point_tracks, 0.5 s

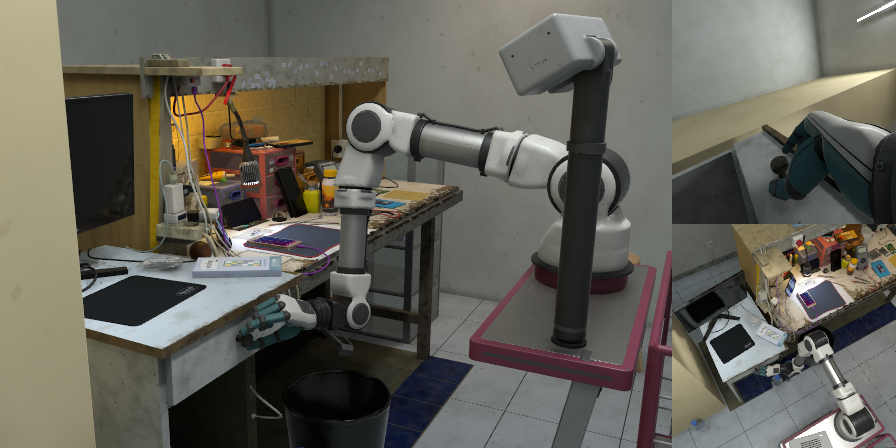R -161 213 1279, -88 43 -20, -11 -59 -80, 28, tips 15 17 124, 16 76 125, 6 44 74, -10 40 66. Camera 505, 0 -97 -24
0: (305.9, 307.7, 1.303)
1: (251.4, 342.4, 1.298)
2: (246.1, 330.8, 1.260)
3: (0.015, 0.017, 0.124)
4: (0.016, 0.076, 0.125)
5: (0.006, 0.044, 0.074)
6: (-0.010, 0.040, 0.066)

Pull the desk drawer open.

0: (302.8, 308.3, 1.303)
1: (247.9, 342.2, 1.295)
2: (243.2, 332.3, 1.263)
3: (0.015, 0.022, 0.124)
4: (0.016, 0.072, 0.125)
6: (-0.010, 0.041, 0.066)
